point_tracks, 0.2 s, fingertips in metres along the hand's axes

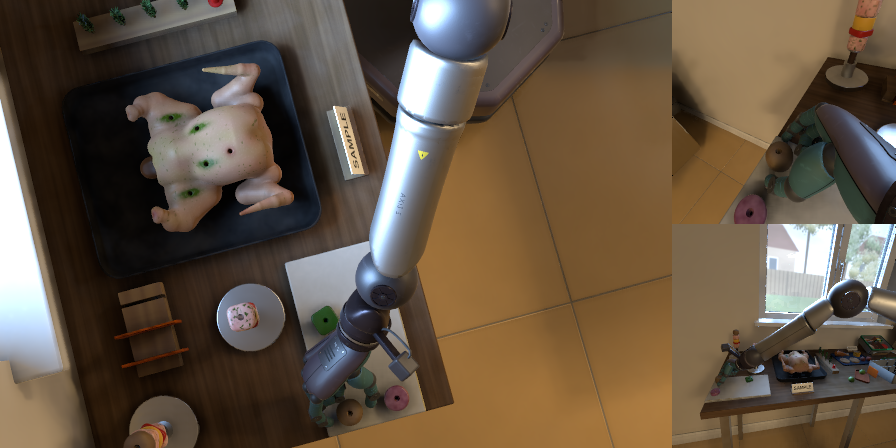R 17 255 1284, 26 63 73, -91 42 -5, 31, tips 15 15 125, 15 78 125, 6 44 74, -10 40 66, -21 39 60. Camera 1333, 0 -10 -99
0: (324.1, 363.5, 1.196)
1: (364.2, 401.4, 1.285)
2: (330.4, 417.5, 1.283)
3 thumb: (0.015, 0.015, 0.125)
4 index: (0.015, 0.078, 0.125)
5 middle: (0.006, 0.044, 0.074)
6 ring: (-0.010, 0.040, 0.066)
7 little: (-0.021, 0.039, 0.060)

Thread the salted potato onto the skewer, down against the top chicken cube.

0: (323.2, 362.9, 1.196)
1: (363.4, 400.9, 1.285)
2: (329.4, 417.0, 1.282)
3 thumb: (0.015, 0.015, 0.124)
6 ring: (-0.010, 0.041, 0.066)
7 little: (-0.021, 0.039, 0.059)
